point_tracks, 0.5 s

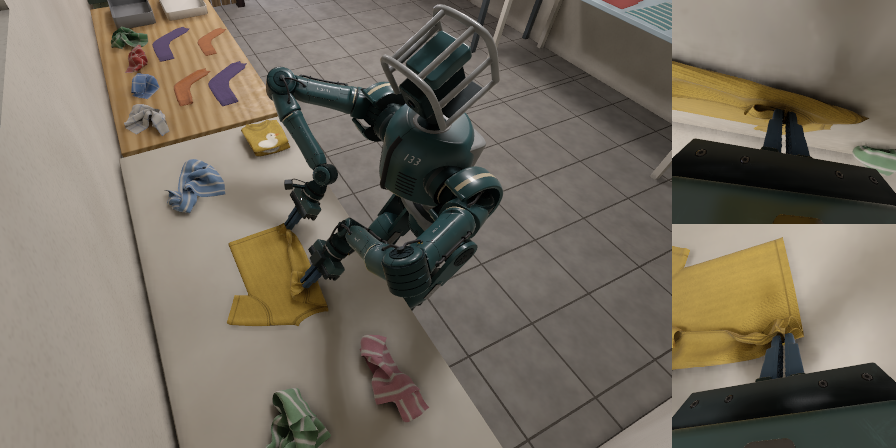R -149 1 1285, -56 71 43, -44 -69 57, 5. L -85 166 1151, -61 70 38, 44 69 -57, 7. Base. Camera 1879, 1 -64 -77
0: (308.6, 195.7, 1.233)
1: (290.1, 226.1, 1.277)
2: (287.2, 220.6, 1.292)
10: (330.7, 252.9, 1.106)
11: (307.2, 284.5, 1.143)
12: (303.5, 277.2, 1.159)
base: (0.000, 0.000, 0.000)

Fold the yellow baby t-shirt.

0: (307.4, 194.9, 1.230)
1: (289.7, 225.0, 1.278)
2: (287.3, 220.6, 1.290)
10: (330.6, 250.7, 1.097)
11: (307.7, 282.1, 1.139)
12: (304.6, 276.2, 1.152)
